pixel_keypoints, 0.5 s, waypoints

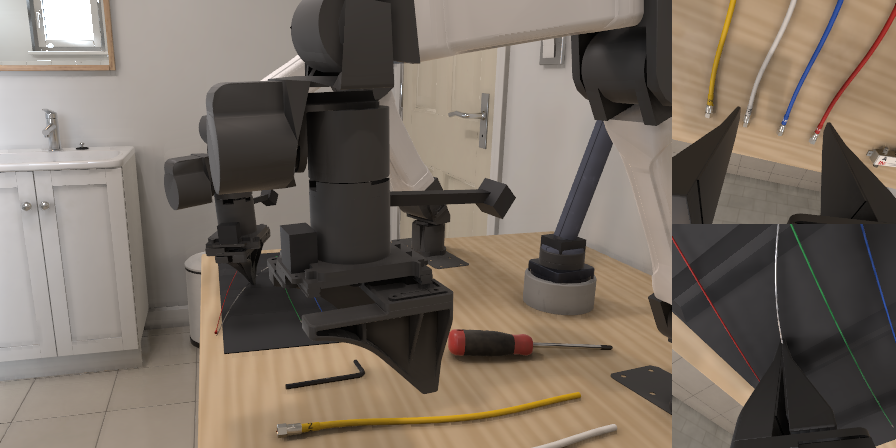R -135 87 968, 8 97 25, 99 -4 -16, 0. L 55 103 467, 3 97 25, 31 23 -92, 75. Camera 337, -1 -97 -25

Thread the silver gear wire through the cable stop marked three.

R408472500411578500423578501
